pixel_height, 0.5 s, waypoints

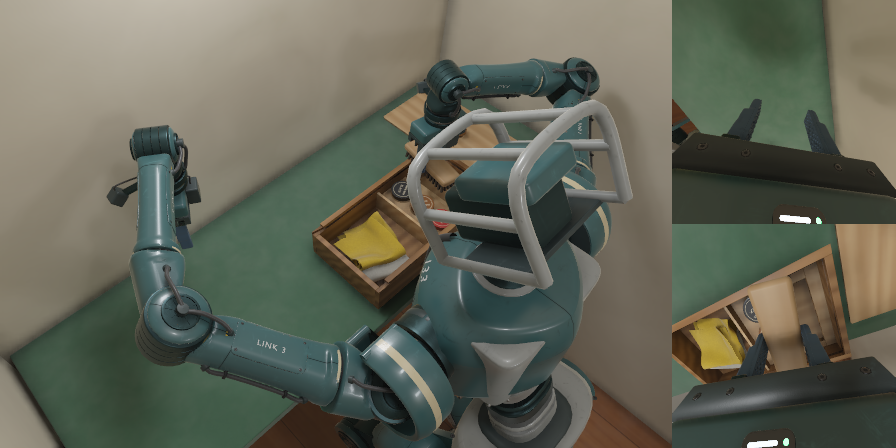R 188 872 827, -2 100 0, 85 2 53, 45. L -293 830 625, -1 100 -1, -23 0 97, 61. Base. Camera 1013, -1 80 60, 100 2 0

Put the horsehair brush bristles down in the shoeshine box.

R446178078500479499490 L184226183 B500500500
